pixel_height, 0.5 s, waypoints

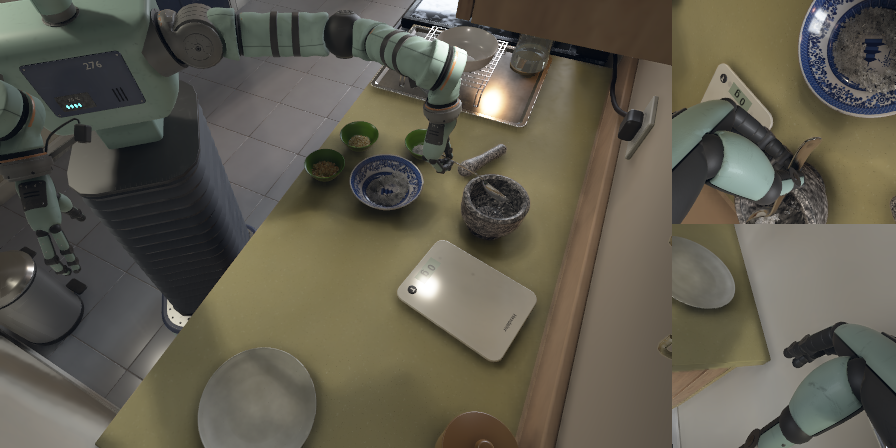R -434 535 367, 0 100 0, 22 0 -98, 81, tips 13 -10 103, 18 89 104, 3 90 105. L 191 628 605, 51 82 26, 43 -51 74, 0, tips 11 -32 104, 15 -42 104, 3 -44 104. Camera 771, -4 81 58, 100 5 0

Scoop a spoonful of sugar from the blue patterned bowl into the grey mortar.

R075240235500500500500 L449154148479500523500t504478490i502512494m501507496
